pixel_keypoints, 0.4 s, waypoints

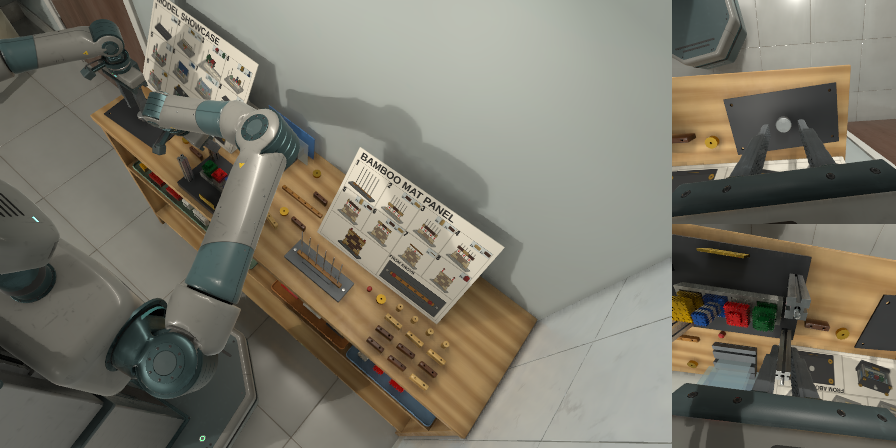R -362 -230 1259, 18 14 97, -77 -60 22, 20. L -609 -359 1331, -9 45 89, -81 -55 19, 50. Base. Camera 1141, 9 -44 -89

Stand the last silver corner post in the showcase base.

R355360501383389500370373502 L290282500 B500500500
